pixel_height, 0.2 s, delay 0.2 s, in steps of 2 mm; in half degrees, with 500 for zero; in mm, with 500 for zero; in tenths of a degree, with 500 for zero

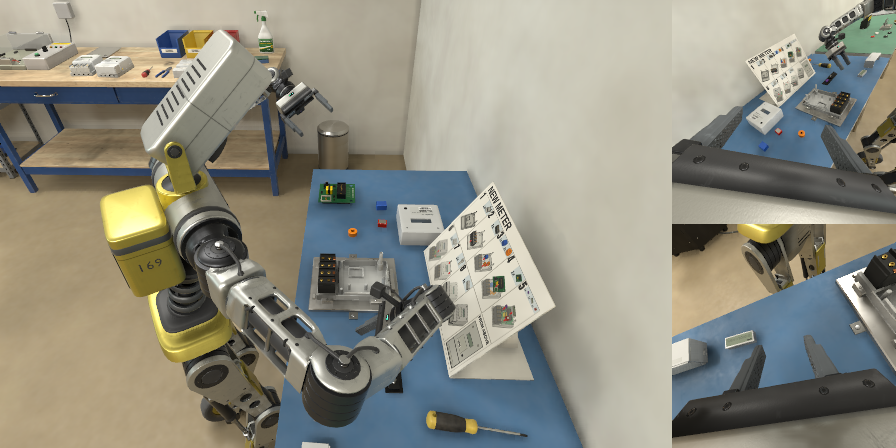R 49 758 512, -66 75 11, 19 3 98, 54. L -68 529 1145, 65 35 -67, -75 42 -51, 110. Base. Camera 1737, 0 64 77, 100 0 0

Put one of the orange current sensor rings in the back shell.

R384354488499553498500 B500500500
